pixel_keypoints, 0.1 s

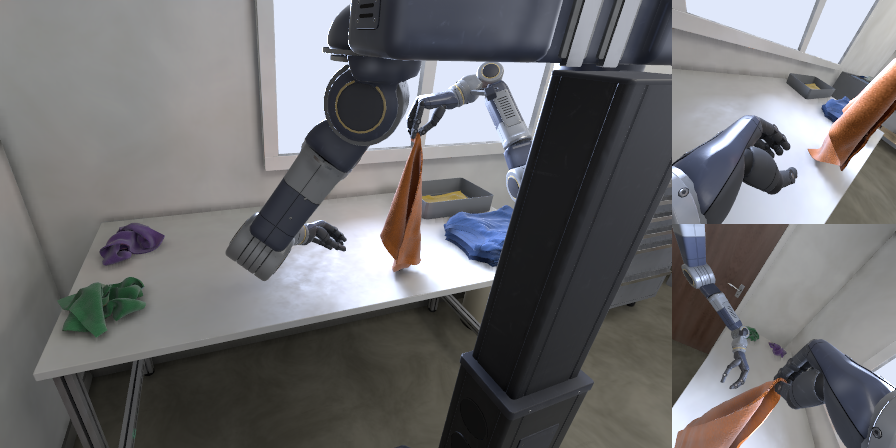R 216 -246 1008, -43 82 37, -90 -33 -30, 0, tips 15 41 123, 21 52 126, 4 48 125, -13 47 121, -28 49 110. L 16 58 1086, 81 51 28, 1 46 -89, 27, tips 15 -26 124, 21 -68 125, 4 -68 125, -12 -69 122, -28 -71 109. Base. Camera 1491, 4 -89 -46

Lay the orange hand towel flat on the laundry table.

R601302500t506539476i497473486m501488493r500500500l500501500 L474511486511544487508529494t500501500i500500500m500500500r500500500l501500500 B500500500
